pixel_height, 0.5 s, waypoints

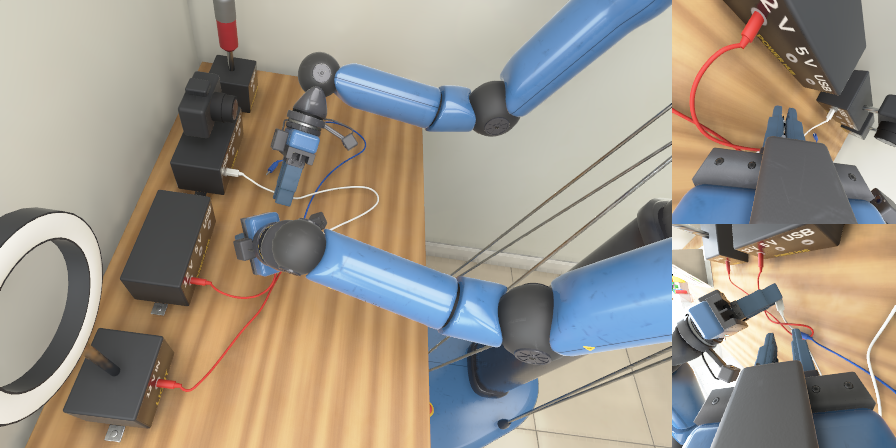R -30 615 460, -23 70 -67, -19 65 74, 24. L -93 662 387, -44 77 47, -27 -61 75, 8. Base. Camera 731, 9 83 55, 99 -11 0

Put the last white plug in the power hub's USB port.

R266222083500500500500 L246234077523510508492 B500500500
